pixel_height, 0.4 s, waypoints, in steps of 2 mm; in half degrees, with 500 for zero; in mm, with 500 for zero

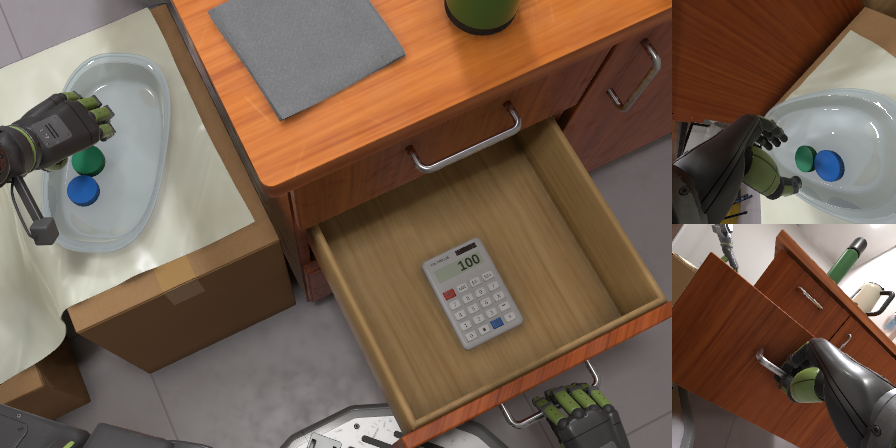R 271 1082 95, -28 76 58, -34 -64 68, 0, tips 14 48 122, 21 53 126, 4 48 124, -12 48 121, -28 59 110. L -355 996 431, -21 94 26, -79 0 -62, 56, tips 15 -11 124, 21 -83 125, 4 -83 125, -12 -84 122, -28 -86 109. Camera 1485, -1 95 31, 100 1 0

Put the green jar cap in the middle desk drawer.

R546407203500501500500t505527485i499481491m501494497r500497498l500496499 L088159225500500500501t500500500i500500500m500501500r500499500l500500500
